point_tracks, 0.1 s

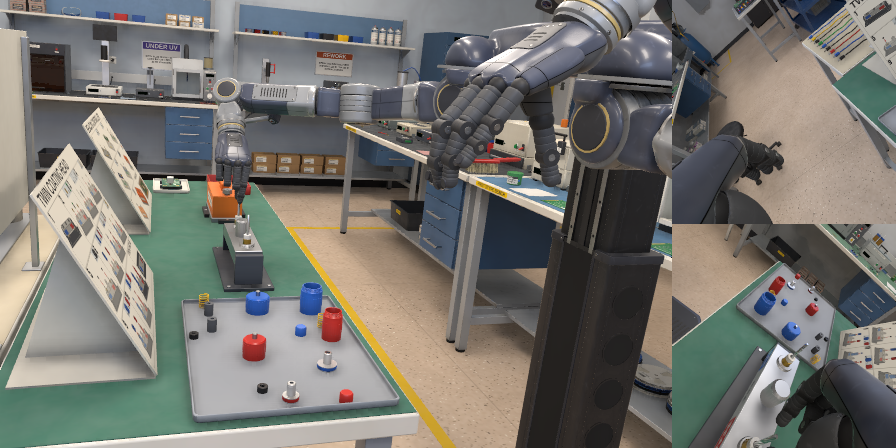R -216 -63 1357, -8 96 25, 28 27 -92, 10, tips 15 29 124, 15 64 126, 6 44 73, -10 40 66, -22 40 59. L 147 -47 559, -8 96 26, 96 0 28, 96, tips 15 12 123, 21 -106 124, 4 -106 125, -13 -107 122, -28 -104 102. Base. Camera 1314, 8 -96 -26
0: (240.3, 140.7, 1.327)
1: (237.2, 193.0, 1.371)
2: (239.1, 196.1, 1.343)
3: (0.015, 0.029, 0.124)
4: (0.015, 0.064, 0.126)
5: (0.006, 0.044, 0.073)
6: (-0.010, 0.040, 0.066)
7: (-0.022, 0.040, 0.059)
10: (515.1, 35.5, 0.529)
11: (549.4, 173.4, 0.576)
12: (437.5, 170.2, 0.543)
13: (0.015, 0.012, 0.123)
14: (0.021, -0.106, 0.124)
15: (0.004, -0.106, 0.125)
16: (-0.013, -0.107, 0.122)
17: (-0.028, -0.104, 0.102)
base: (0.000, 0.000, 0.000)

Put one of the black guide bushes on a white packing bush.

0: (239.9, 131.5, 1.310)
1: (236.8, 184.6, 1.356)
2: (238.8, 187.8, 1.325)
3: (0.015, 0.026, 0.124)
4: (0.015, 0.067, 0.125)
5: (0.006, 0.043, 0.074)
7: (-0.022, 0.039, 0.059)
10: (514.9, 35.8, 0.529)
11: (549.3, 173.6, 0.576)
12: (437.4, 170.5, 0.543)
